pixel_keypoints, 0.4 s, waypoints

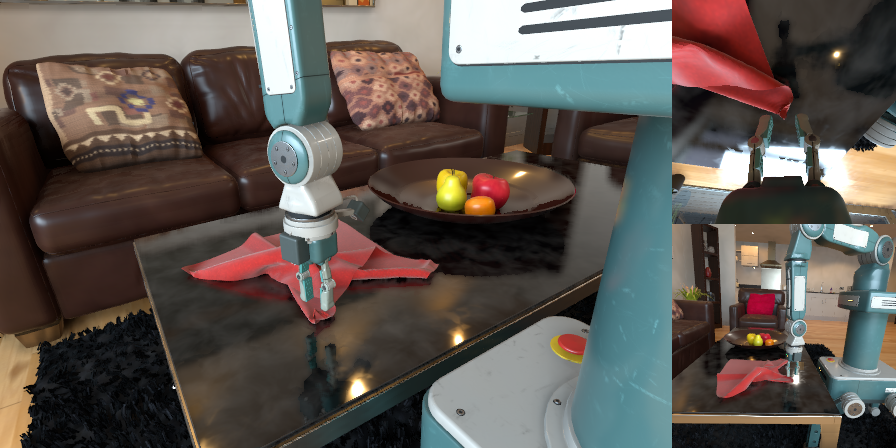R -26 100 548, 5 92 38, 75 22 -62, 26. Base. Camera 790, -5 -92 -38

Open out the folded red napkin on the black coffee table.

R475499505471608509491629500 B500500500
